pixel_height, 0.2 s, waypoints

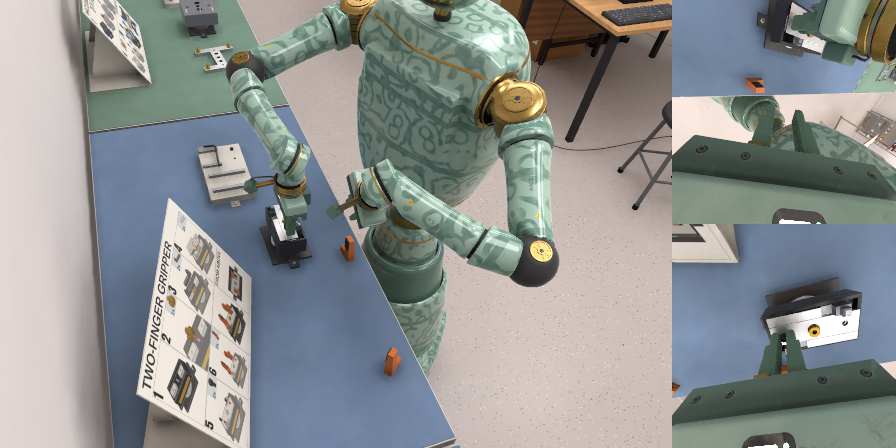R -47 944 909, 0 100 0, -32 0 95, 8. L 93 839 874, -19 82 54, -27 -57 78, 25. Base. Camera 1040, 5 71 70, 100 -7 0

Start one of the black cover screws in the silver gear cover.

R289227096500500500515 L352208201 B500500500
